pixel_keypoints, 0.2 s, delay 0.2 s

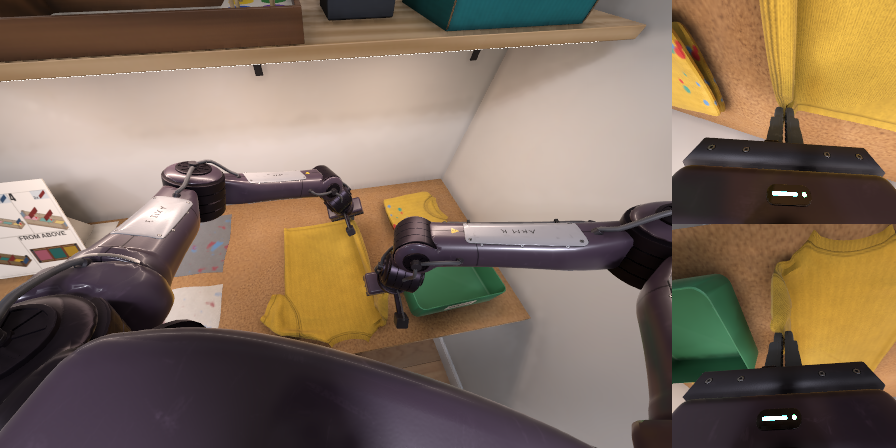R 124 173 616, 0 40 92, -99 15 -7, 3. L 53 -25 832, 23 22 95, -95 26 17, 3. Base. Camera 710, 0 -59 -81

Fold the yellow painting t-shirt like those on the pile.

R531590509531597507526599510 L503475502508491500511489503 B500500500
